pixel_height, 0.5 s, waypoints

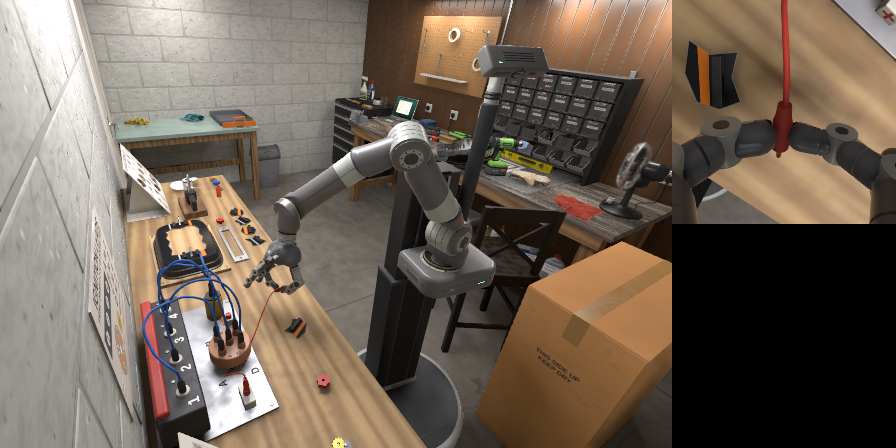R -145 759 883, -12 97 -21, -91 -3 41, 7, tips 0 -18 157, 30 102 173, 0 13 160, -30 96 176. Base. Camera 867, 3 49 87, 100 -5 0

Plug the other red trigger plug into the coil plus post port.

R268285132466522518493t500505498i500495502m500491496r500499500 B501500500
